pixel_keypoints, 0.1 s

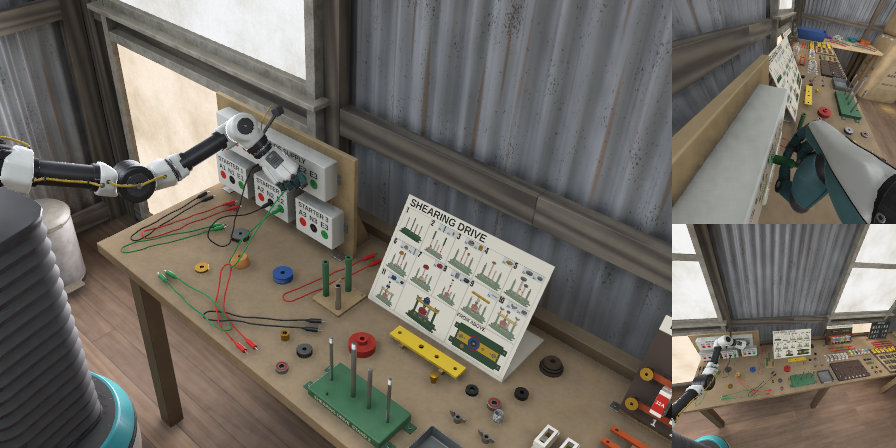R -102 -109 1919, 34 51 79, 63 50 -60, 0, tips 16 37 105, 18 58 107, 6 45 62, -11 43 56, -22 42 51. Base. Camera 1271, 0 -81 -59

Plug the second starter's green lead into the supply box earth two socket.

R446399503460435503465440503t506520487i505480486m500500500r501500500l500500500 B500500500
